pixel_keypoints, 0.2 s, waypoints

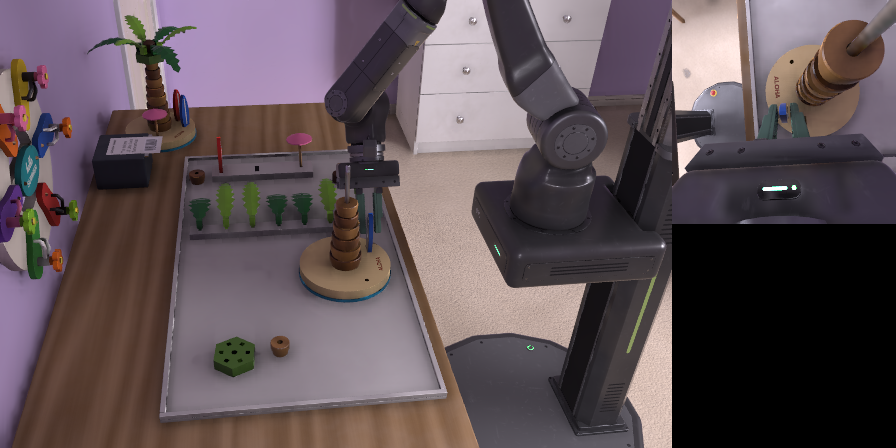R 63 5 1321, 5 99 9, -99 6 -11, 17. Base. Camera 838, 2 -82 -57

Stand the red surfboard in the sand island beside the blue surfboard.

R526354503539450504517451503 B499500500
